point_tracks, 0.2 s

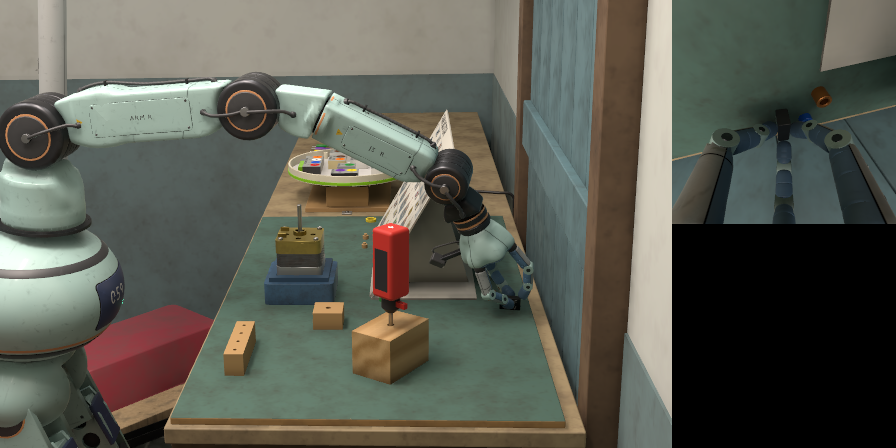R 308 124 1797, 48 80 35, 58 -59 56, 17, tips 0 -17 146, 14 8 146, -14 8 146. Base. Camera 693, -2 -96 -29
0: (482.0, 239.0, 1.755)
1: (506.6, 300.7, 1.787)
2: (516.9, 287.5, 1.807)
3: (0.000, -0.017, 0.146)
4: (0.014, 0.008, 0.146)
5: (-0.014, 0.008, 0.146)
base: (0.000, 0.000, 0.000)

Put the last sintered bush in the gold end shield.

0: (481.0, 239.2, 1.754)
1: (508.0, 298.0, 1.790)
2: (513.6, 290.7, 1.802)
3: (0.000, -0.013, 0.145)
4: (0.010, 0.005, 0.144)
5: (-0.010, 0.006, 0.145)
